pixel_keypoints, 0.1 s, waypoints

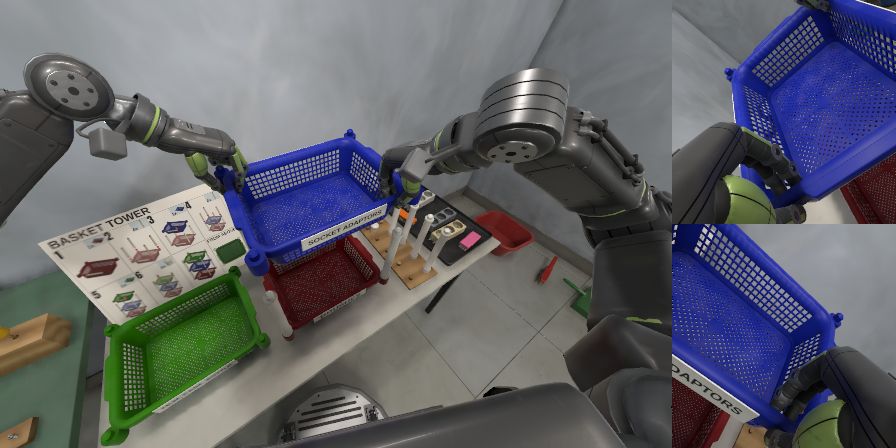R 109 -49 420, 1 59 80, -50 -69 52, 9, tips 15 34 124, 23 58 125, 5 58 125, -10 43 56, -22 42 51. L -209 -75 442, 1 60 80, -86 41 -30, 9, tips 17 -33 125, 27 -57 126, 7 -58 125, -10 -43 56, -22 -42 51. Base. Head -10 47. Camera 693, 0 -68 -74

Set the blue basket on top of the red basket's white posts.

R571374486558465495552455484t502525490i498484493m500488493r500500500l501500501 L359357490385446496395441489t502470487i494518492m498514493r500500500l501500500 B499501501 E500499
